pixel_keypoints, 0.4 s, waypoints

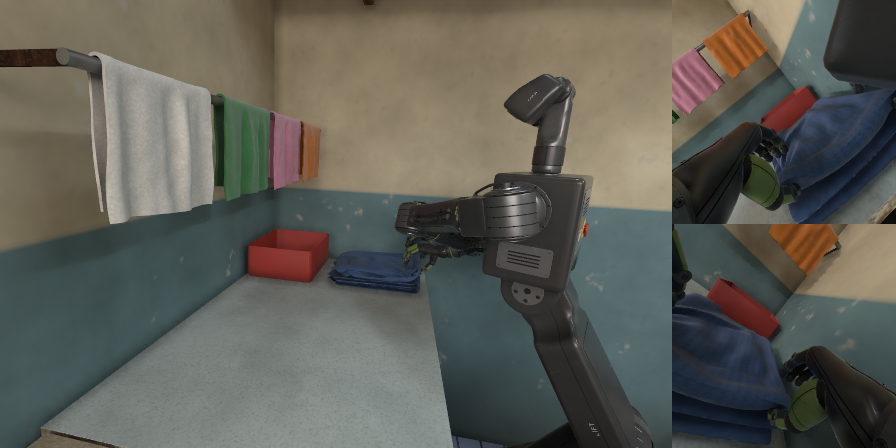R 330 122 1411, -51 77 39, -75 -62 23, 46, tips 15 16 124, 21 78 126, 4 78 125, -13 78 122, -27 80 109. L 288 152 1224, -50 77 40, 75 61 -25, 46, tips 15 -16 124, 21 -77 125, 4 -78 126, -13 -78 122, -28 -80 110. Base. Camera 487, 4 -98 -21

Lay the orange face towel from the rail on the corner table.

R594508499587553496566529503t500478500i500521500m500521500r500521499l500519496 L597524500589574495565546504t500522500i500478500m500479500r500478500l500481496 B500500500
